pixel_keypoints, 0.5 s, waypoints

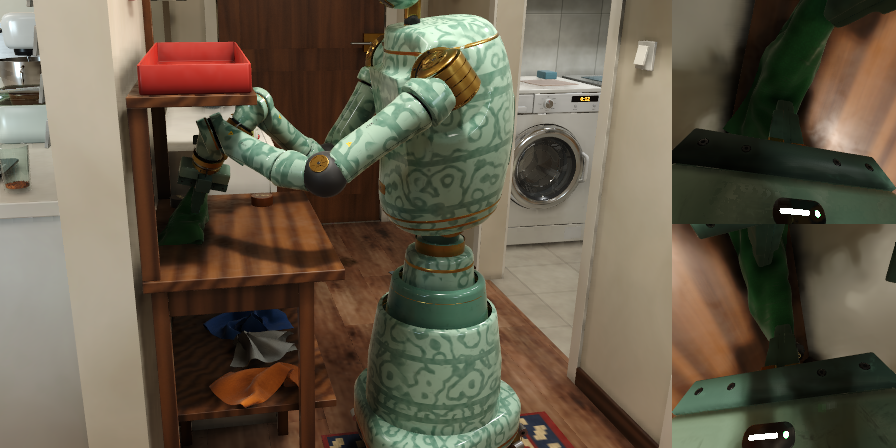R -317 -117 1732, -58 80 14, -79 -52 -32, 0. L -328 -40 1655, -31 75 58, 94 16 29, 0. Base. Camera 1324, 0 -95 -31

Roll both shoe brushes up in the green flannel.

R399381504382448507374443507 L368416500364471507356470507 B500500500
